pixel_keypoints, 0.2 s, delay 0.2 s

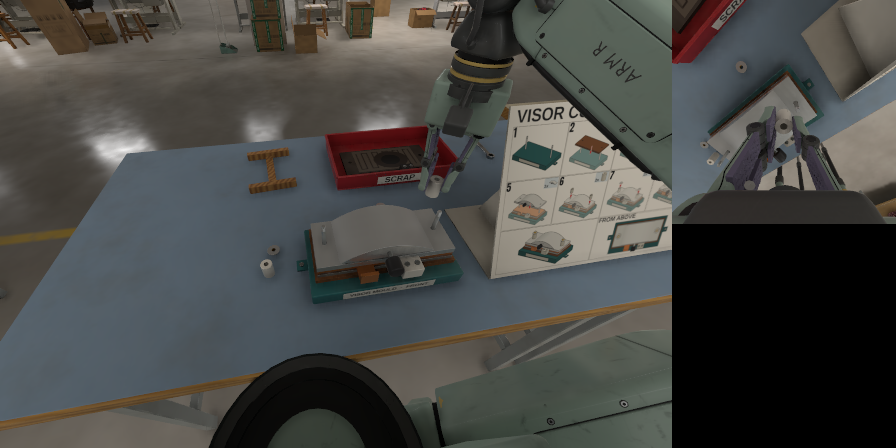R 166 -76 418, -1 67 75, 88 36 -31, 20. Base. Head -10 48. Camera 1285, 0 -67 -74

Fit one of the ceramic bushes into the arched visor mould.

R638352528601450517618459525 B500500500
